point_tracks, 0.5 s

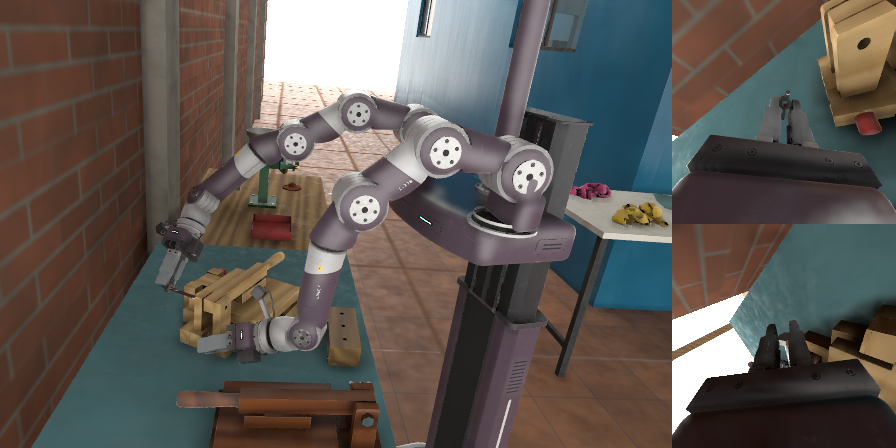R -394 134 1152, -29 87 -39, 19 45 87, 17. L -264 249 1021, -94 21 28, 34 32 88, 15. Base. Camera 683, 10 -93 -35
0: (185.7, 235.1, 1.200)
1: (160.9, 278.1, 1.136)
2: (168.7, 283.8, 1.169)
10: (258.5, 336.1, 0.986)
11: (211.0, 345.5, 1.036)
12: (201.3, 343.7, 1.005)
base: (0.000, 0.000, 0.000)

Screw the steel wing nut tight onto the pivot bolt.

0: (188.8, 236.0, 1.195)
1: (165.9, 280.5, 1.139)
2: (170.1, 283.6, 1.156)
10: (258.5, 336.1, 0.986)
11: (209.0, 345.1, 1.029)
12: (203.4, 344.1, 1.012)
